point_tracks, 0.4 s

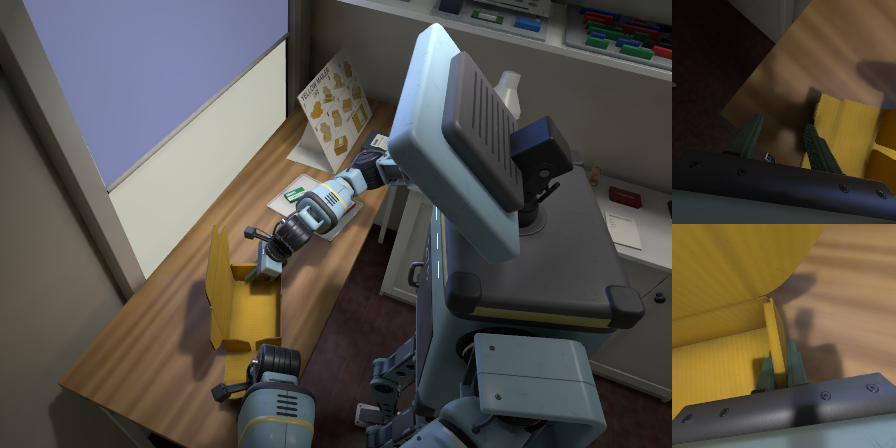R -233 140 1148, -63 56 54, -8 -74 67, 9. L -184 393 874, -38 68 63, -11 -71 70, 55. Base. Camera 987, 8 -67 -74
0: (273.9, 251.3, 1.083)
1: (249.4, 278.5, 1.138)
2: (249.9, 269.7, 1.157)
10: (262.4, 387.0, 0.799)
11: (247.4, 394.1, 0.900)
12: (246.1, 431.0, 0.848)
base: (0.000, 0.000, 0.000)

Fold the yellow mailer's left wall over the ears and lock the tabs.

0: (274.7, 253.6, 1.092)
1: (249.4, 279.9, 1.146)
2: (249.9, 272.1, 1.163)
10: (262.0, 376.0, 0.809)
11: (247.4, 378.3, 0.916)
12: (246.4, 415.2, 0.868)
base: (0.000, 0.000, 0.001)
